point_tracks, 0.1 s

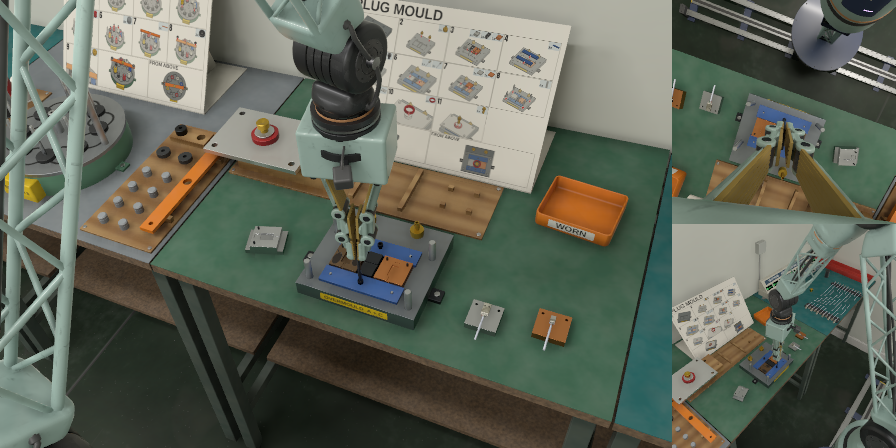R 34 30 1039, 9 70 71, -97 -11 23, 3. Base. Camera 1672, -9 -69 -72
0: (351.5, 185.1, 0.954)
1: (364.2, 243.3, 1.036)
2: (349.4, 241.4, 1.042)
base: (0.000, 0.000, 0.000)

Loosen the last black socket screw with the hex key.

0: (349.8, 185.6, 0.955)
1: (362.1, 241.7, 1.040)
2: (349.3, 243.6, 1.040)
